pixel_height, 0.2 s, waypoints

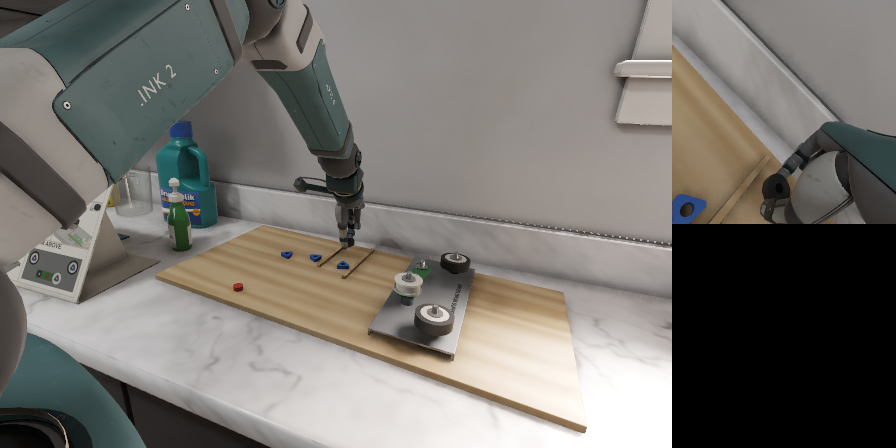R 37 312 767, 0 100 0, 36 0 93, 13, tips 15 27 124, 16 66 126, 6 44 64. Base. Camera 362, 1 34 94, 100 -3 0

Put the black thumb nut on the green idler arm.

R364218113500500500487t501511497i501490498m500501499 B501500500
